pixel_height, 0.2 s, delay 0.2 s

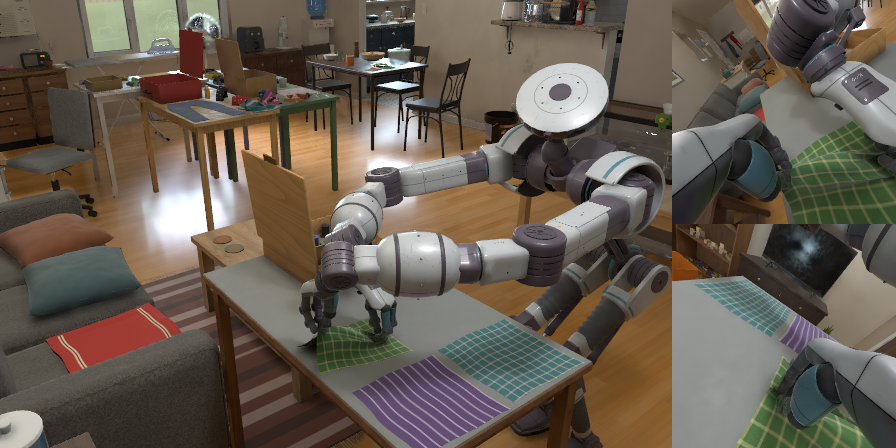R 91 896 1350, 0 100 0, 59 -1 -81, 0, tips 23 52 149, 29 71 153, 6 73 152. L -59 823 1265, 0 100 -1, 58 -1 -81, 0, tips 21 -53 151, 30 -70 154, 6 -68 152. Base. Camera 915, -1 40 92, 100 3 0

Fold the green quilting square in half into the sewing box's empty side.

R378329021500500500500t501508499i500491498m500497500 L320326091t502489496i499511496m500502499 B500500500
